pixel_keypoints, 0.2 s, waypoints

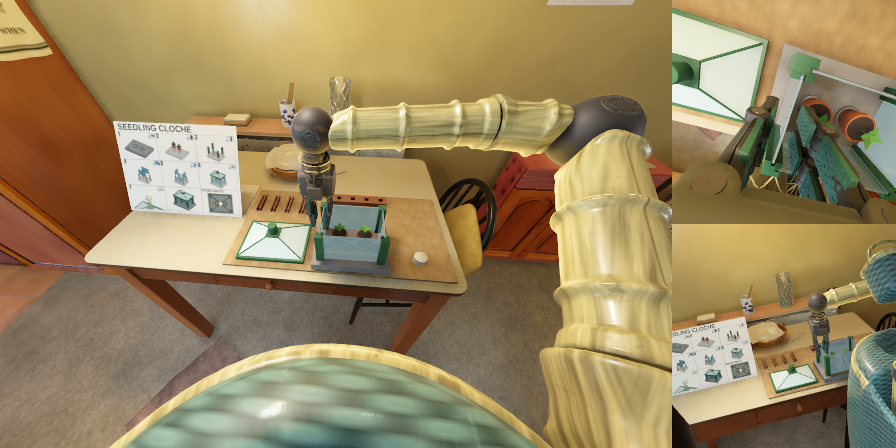R -41 -21 605, 2 70 72, 100 5 -7, 24. Camera 1320, 0 -70 -72

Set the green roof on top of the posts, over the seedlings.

R472417472463475478489477475
